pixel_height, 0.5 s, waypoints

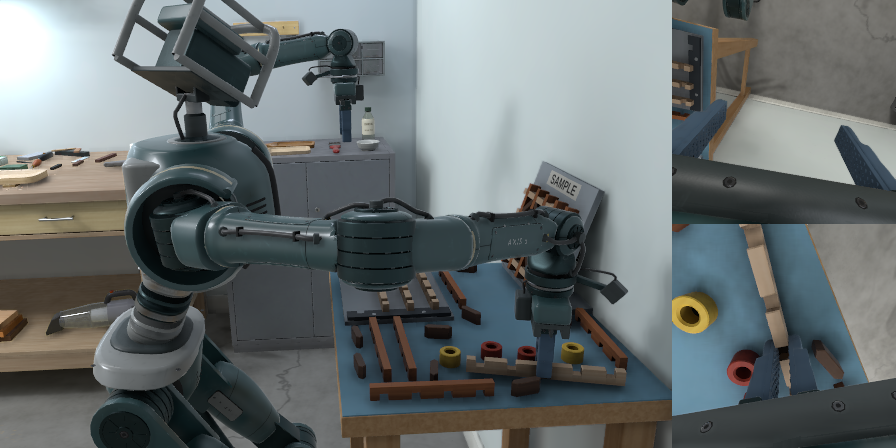R 292 466 776, 0 100 0, -23 0 -97, 11. L 16 211 1430, 0 100 0, -4 0 100, 110. Base. Camera 491, -1 29 96, 100 3 0

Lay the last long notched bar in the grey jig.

R501314079499531505489 L344132280 B500500500
